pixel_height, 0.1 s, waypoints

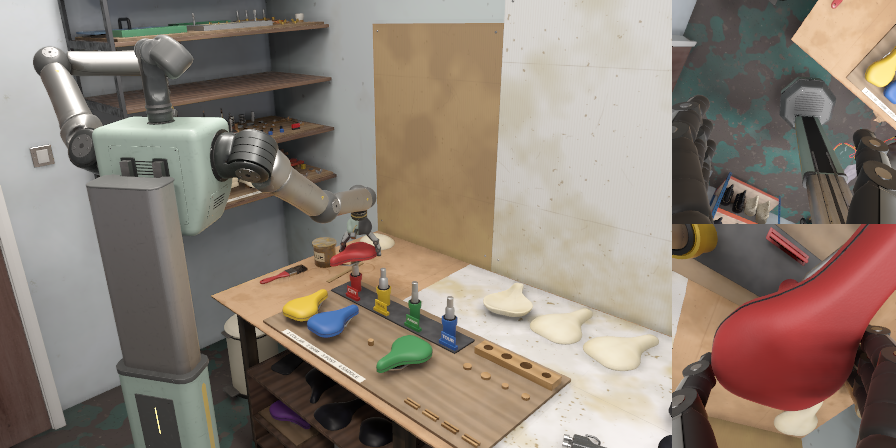R 47 885 1975, 0 99 15, -98 -3 22, 118, tips 0 -69 145, 23 66 147, 0 66 147, -23 64 147. L -595 457 1912, 0 100 0, 96 0 -29, 126, tips 0 76 145, 23 -74 147, 0 -74 147, -23 -74 147. Base. Camera 1059, -2 36 93, 100 5 0

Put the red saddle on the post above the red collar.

R360252168500500500486t500524504i500487502m500485503r500487503 L167151602 B500500500
